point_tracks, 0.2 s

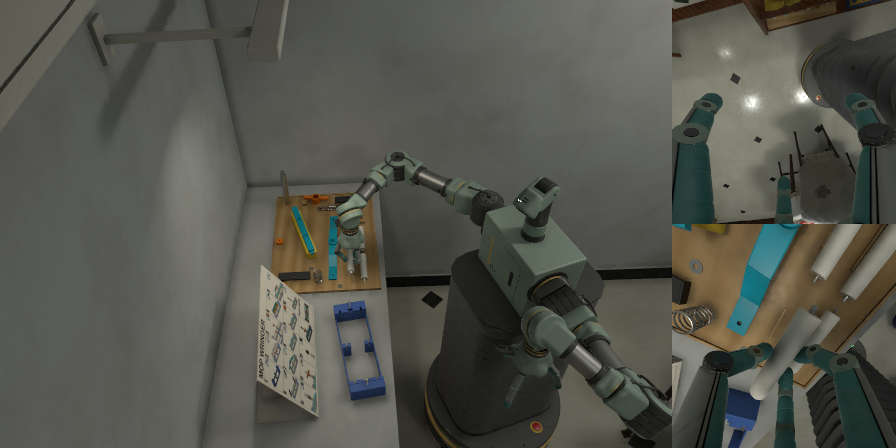R 58 128 2038, 5 71 71, 100 -5 -2, 24, tips 0 -23 147, 15 11 145, -15 11 145. L 480 398 1394, 6 70 71, -31 -66 68, 142, tips 0 82 147, 71 -41 147, -71 -41 147. Base. Camera 1624, -6 -70 -71
0: (349.6, 235.1, 1.953)
1: (344.7, 257.6, 2.038)
2: (356.4, 257.0, 2.037)
3: (0.000, -0.023, 0.147)
4: (0.015, 0.011, 0.145)
5: (-0.015, 0.011, 0.145)
10: (532.2, 353.5, 1.309)
11: (506.3, 352.5, 1.449)
12: (541.0, 406.8, 1.339)
13: (0.000, 0.082, 0.147)
14: (0.071, -0.041, 0.147)
15: (-0.071, -0.041, 0.147)
base: (0.000, 0.000, 0.000)

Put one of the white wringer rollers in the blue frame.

0: (349.3, 241.2, 1.891)
1: (344.1, 264.2, 1.976)
2: (356.7, 263.4, 1.976)
3: (0.000, -0.022, 0.146)
4: (0.017, 0.010, 0.145)
5: (-0.018, 0.011, 0.145)
10: (532.3, 353.6, 1.309)
11: (506.3, 352.6, 1.449)
12: (541.0, 407.0, 1.339)
